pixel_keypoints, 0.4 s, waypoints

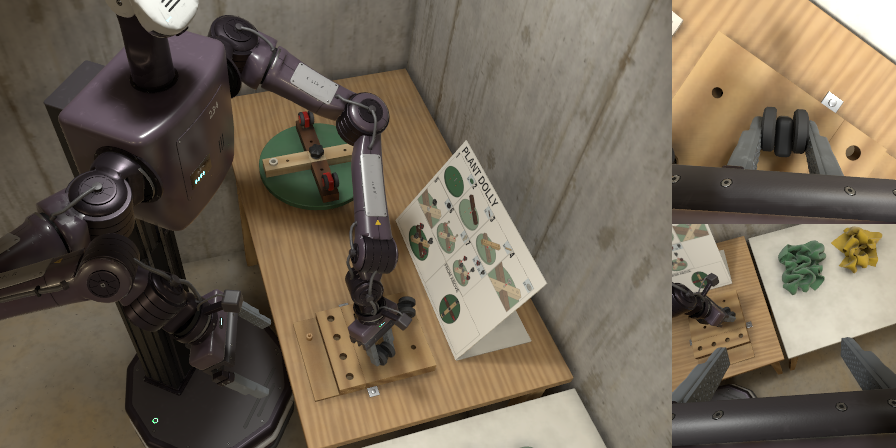R -117 203 1043, 63 48 61, 4 77 -64, 110. L 102 283 1480, 22 77 60, -69 55 -47, 38. Base. Camera 1393, 3 -62 -79

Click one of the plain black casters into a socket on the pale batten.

R367649500425640500423752500 L535629493538697495552676492 B500500500
